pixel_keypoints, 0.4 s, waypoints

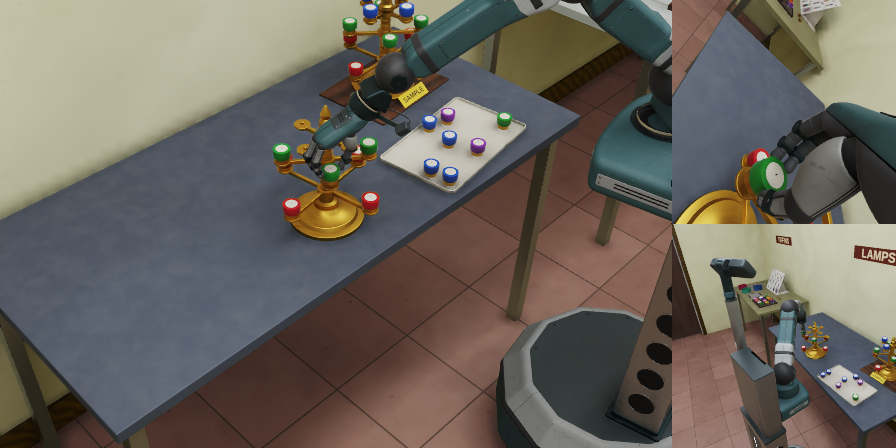R -11 -114 1700, -9 64 77, -94 20 -28, 29, tips 15 24 124, 24 70 125, 6 68 125. Base. Camera 1240, 0 -75 -66

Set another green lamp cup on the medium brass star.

R499354504502416502486421505t501514496i499492498m500494498 B500500500
